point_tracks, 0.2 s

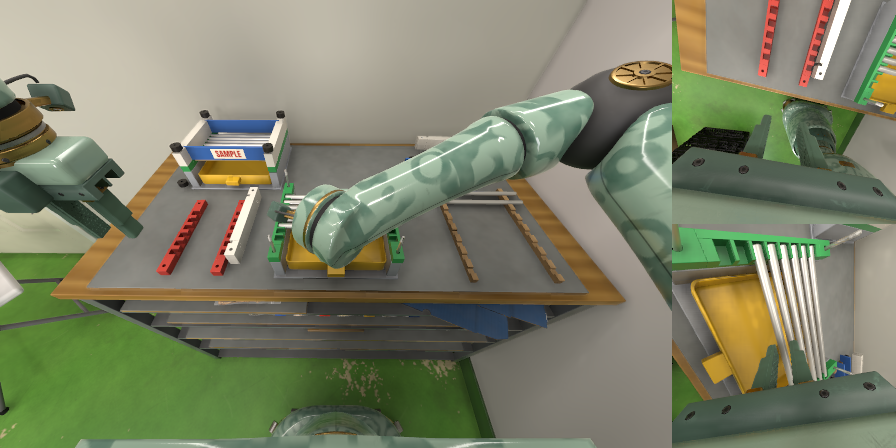R -1 2 456, 0 0 100, 1 -100 0, 18. L -300 5 303, 0 63 77, 100 0 0, 36. Base. Head 0 50. Camera 455, 0 -64 -77
0: (334.1, 224.5, 0.336)
1: (334.3, 233.4, 0.456)
2: (334.4, 215.0, 0.456)
10: (14.8, 147.0, 0.210)
11: (133.5, 226.5, 0.303)
12: (92.4, 226.5, 0.303)
base: (0.000, 0.000, 0.000)
head: (-0.001, 0.874)

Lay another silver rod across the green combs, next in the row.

0: (340.0, 210.8, 0.315)
1: (338.7, 224.5, 0.435)
2: (338.8, 205.2, 0.435)
10: (14.5, 147.0, 0.210)
11: (133.4, 226.6, 0.303)
12: (92.3, 226.5, 0.303)
